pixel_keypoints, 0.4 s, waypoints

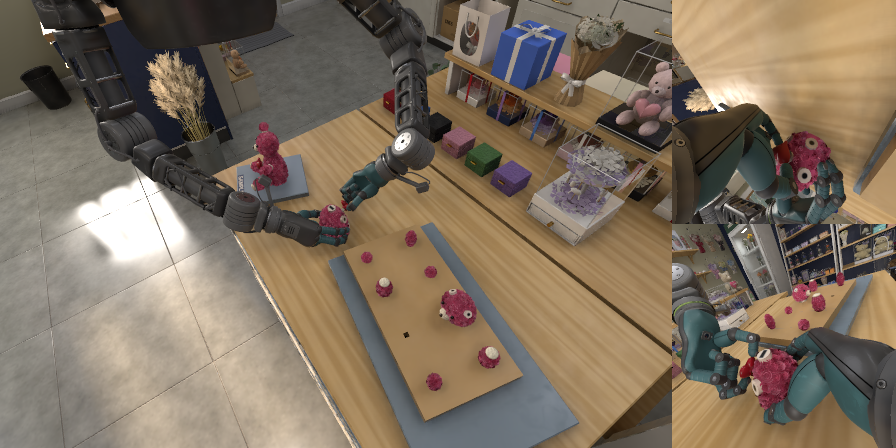R -10 -1 894, 67 -9 74, 65 55 -53, 75, tips 15 2 124, 25 92 126, 6 94 125, -10 43 55. L 19 -37 887, -72 69 -1, 19 19 -96, 17, tips 17 -24 107, 18 -68 107, 6 -44 69, -10 -41 61. Base. Camera 729, -9 -62 -78

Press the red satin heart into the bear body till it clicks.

R459506504485486499505512508t500556485i497470497m500471495r500500500 L541427500508479496504475504t499504500i499495500m500500503r500500503 B500500500
